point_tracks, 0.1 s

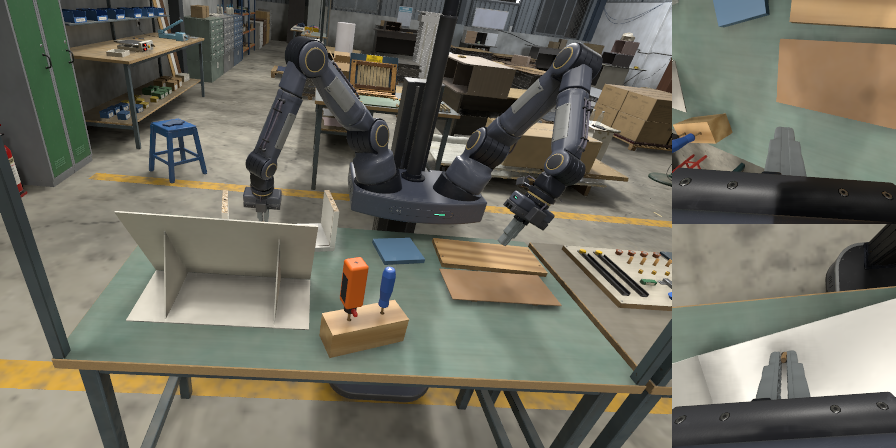R -235 -11 1251, -11 70 70, 99 7 8, 6. L 441 42 1012, -51 79 34, 86 43 27, 0. Base. Camera 682, 11 -86 -49
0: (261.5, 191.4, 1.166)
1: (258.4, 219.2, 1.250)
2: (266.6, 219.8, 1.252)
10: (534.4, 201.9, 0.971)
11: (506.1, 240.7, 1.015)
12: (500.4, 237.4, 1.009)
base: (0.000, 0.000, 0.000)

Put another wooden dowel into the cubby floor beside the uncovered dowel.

0: (261.6, 191.9, 1.169)
1: (259.3, 219.8, 1.252)
2: (265.6, 220.3, 1.254)
10: (534.4, 201.8, 0.971)
11: (506.0, 240.5, 1.014)
12: (500.3, 237.3, 1.009)
